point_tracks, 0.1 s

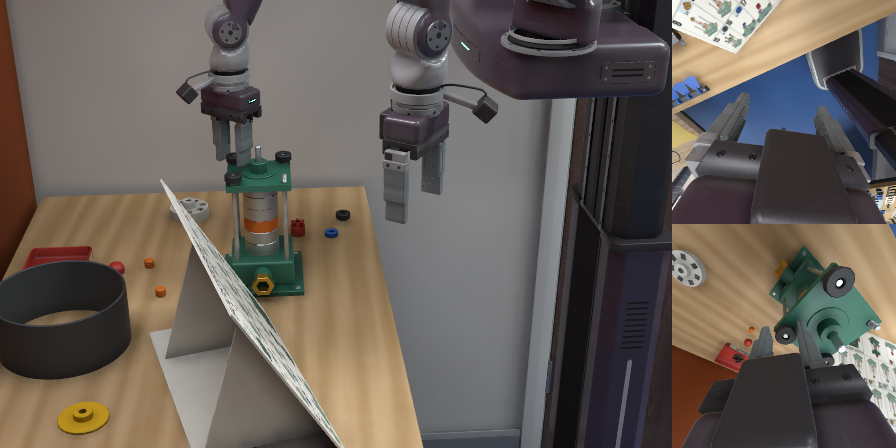R -176 -118 1710, 1 90 43, 81 25 -53, 37. L 103 -34 1298, 1 90 43, 50 -38 78, 94. Base. Camera 855, -1 -90 -44
0: (229.0, 87.4, 1.659)
1: (220.3, 150.8, 1.726)
2: (245.1, 157.8, 1.695)
10: (416.1, 109.6, 1.246)
11: (432.6, 181.8, 1.342)
12: (393.9, 213.0, 1.254)
base: (0.000, 0.000, 0.000)

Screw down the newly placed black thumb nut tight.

0: (229.0, 87.5, 1.657)
1: (217.3, 153.0, 1.716)
2: (248.4, 155.9, 1.703)
10: (416.2, 109.7, 1.246)
11: (432.6, 181.9, 1.342)
12: (393.9, 213.1, 1.254)
